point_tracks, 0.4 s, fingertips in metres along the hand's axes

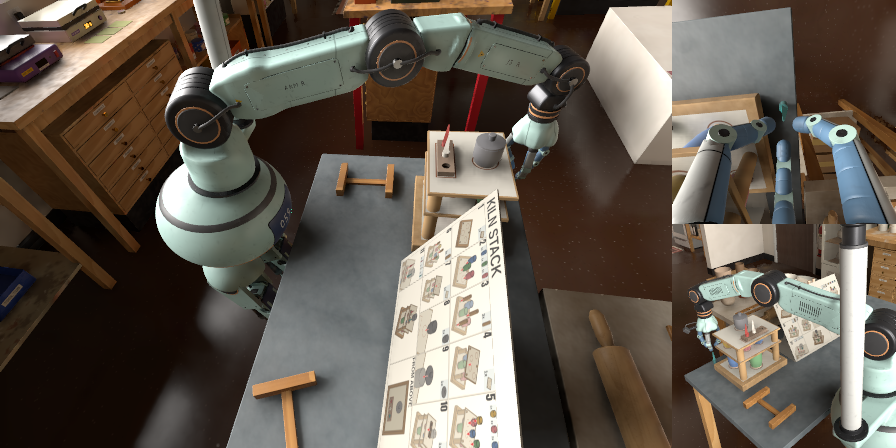R 464 -141 867, 9 64 76, 69 51 -51, 25, tips 0 -20 146, 18 10 147, -18 10 147. Base. Camera 705, -9 -64 -76
0: (535.9, 126.6, 0.775)
1: (510.3, 163.5, 0.878)
2: (527.5, 171.1, 0.855)
3 thumb: (0.000, -0.020, 0.146)
4 index: (0.018, 0.010, 0.147)
5 middle: (-0.018, 0.010, 0.147)
base: (0.000, 0.000, 0.000)

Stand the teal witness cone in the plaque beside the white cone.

0: (531.1, 137.1, 0.798)
1: (506.3, 172.2, 0.901)
2: (523.4, 179.5, 0.878)
